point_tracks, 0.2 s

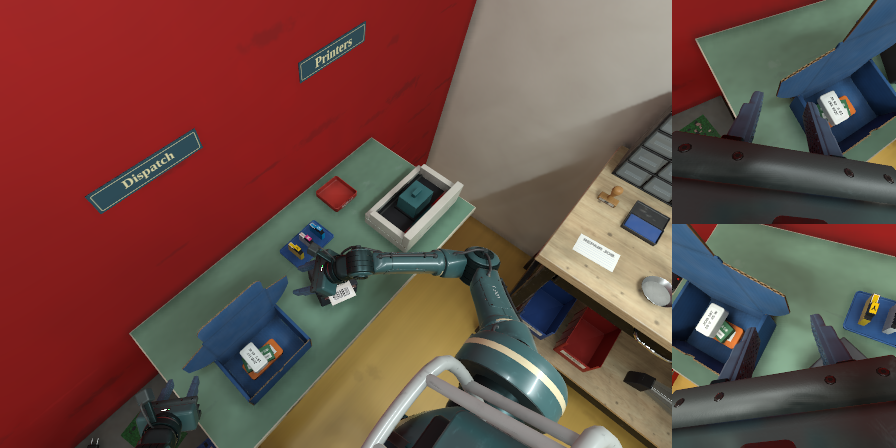R -94 151 1027, -71 28 64, 14 -84 52, 58. L -350 367 878, -10 -27 96, 99 -11 7, 46. Base. Camera 1141, 0 -52 -85
0: (331.7, 270.3, 0.950)
1: (297.1, 293.0, 1.007)
2: (302.5, 266.1, 1.047)
10: (164.9, 424.1, 0.764)
11: (196.6, 381.5, 0.881)
12: (167.1, 385.5, 0.876)
base: (0.000, 0.000, 0.000)

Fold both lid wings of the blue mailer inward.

0: (331.6, 270.3, 0.950)
1: (297.1, 293.1, 1.007)
2: (302.5, 266.1, 1.047)
10: (163.7, 425.0, 0.763)
11: (195.7, 382.6, 0.881)
12: (166.1, 386.6, 0.876)
